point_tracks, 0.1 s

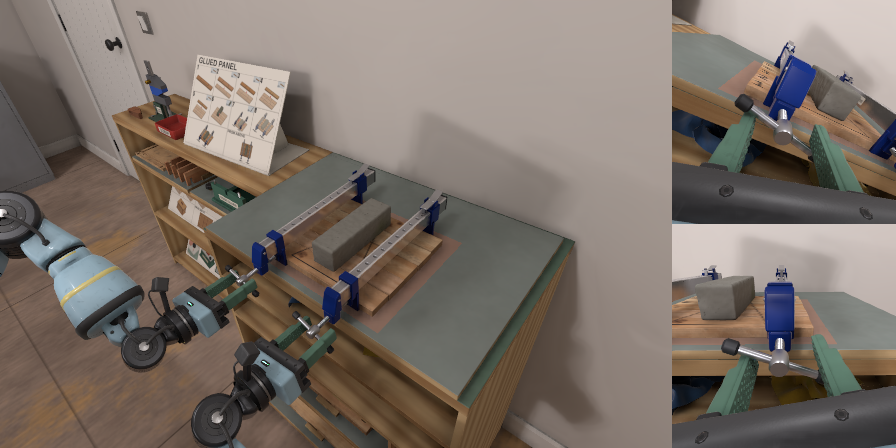R -34 185 695, 67 -49 56, 71 19 -68, 53. L -189 116 804, 67 -49 56, 70 18 -69, 53. Base. Camera 612, -6 -79 -61
0: (262.4, 378.6, 0.628)
1: (301.9, 322.2, 0.720)
2: (330.3, 337.7, 0.670)
10: (188.2, 317.5, 0.737)
11: (250.8, 285.9, 0.779)
12: (231.2, 275.7, 0.829)
base: (0.000, 0.000, 0.000)

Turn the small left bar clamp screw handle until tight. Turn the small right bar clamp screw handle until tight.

0: (257.5, 383.1, 0.622)
1: (299.9, 329.8, 0.718)
2: (324.1, 336.6, 0.660)
10: (183.7, 320.5, 0.730)
11: (244.9, 284.3, 0.769)
12: (229.6, 282.1, 0.826)
